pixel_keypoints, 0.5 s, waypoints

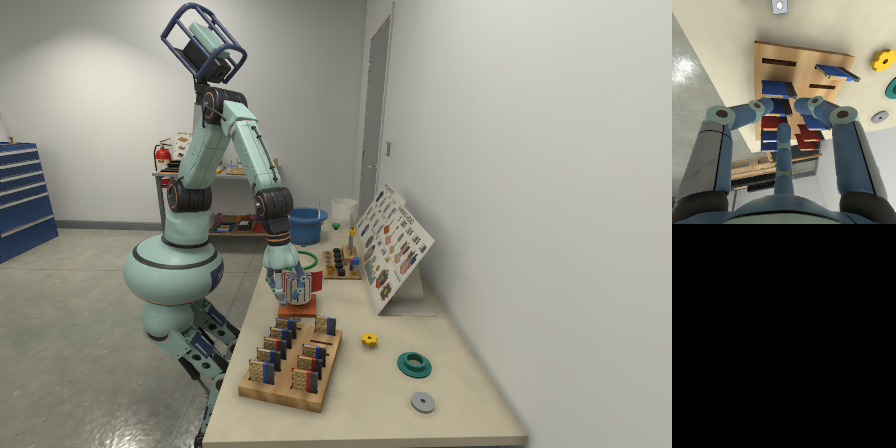R -132 192 853, 8 97 24, 83 7 -55, 30, tips 0 -23 147, 19 11 147, -20 12 147. Base. Camera 612, 5 -94 -33

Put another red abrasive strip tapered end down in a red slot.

R422584415437640441432660403t500500500i500500500m500499500 B500500500
